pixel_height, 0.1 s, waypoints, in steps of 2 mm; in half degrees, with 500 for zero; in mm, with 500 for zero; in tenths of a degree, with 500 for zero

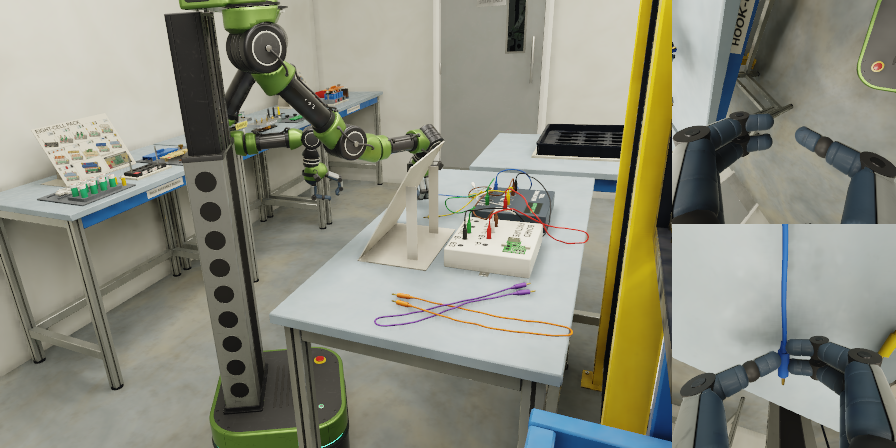R 254 620 1788, -3 100 -5, 30 -4 -95, 4, tips 0 -11 127, 12 10 130, -12 10 130. L -47 609 1842, 55 84 2, -84 55 -3, 21, tips 0 20 130, 12 -18 131, -12 -18 131. Base. Camera 1505, -3 36 93, 100 7 0

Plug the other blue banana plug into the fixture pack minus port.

R424183477452467465496t500507497i500495498m500494497 L334196448500500500499t500500500i500500500m500500500 B500499500
